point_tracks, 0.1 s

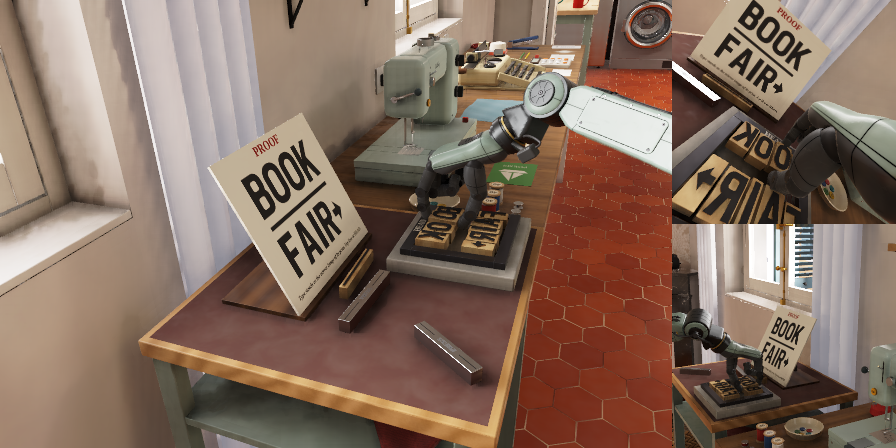R 192 -16 981, -9 86 50, -91 -27 31, 29, tips 19 23 148, 20 87 150, 8 54 75, -14 51 67. Base. Camera 484, -6 -90 -44
0: (456.7, 151.0, 0.921)
1: (457.0, 217.5, 0.973)
2: (430.2, 210.2, 0.989)
3: (0.019, 0.023, 0.148)
4: (0.020, 0.087, 0.150)
5: (0.008, 0.054, 0.075)
6: (-0.014, 0.051, 0.067)
base: (0.000, 0.000, 0.000)

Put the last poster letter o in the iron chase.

0: (456.6, 153.0, 0.923)
1: (452.6, 218.1, 0.977)
2: (434.3, 213.1, 0.988)
3: (0.020, 0.035, 0.146)
4: (0.021, 0.075, 0.148)
5: (0.008, 0.054, 0.076)
6: (-0.013, 0.051, 0.068)
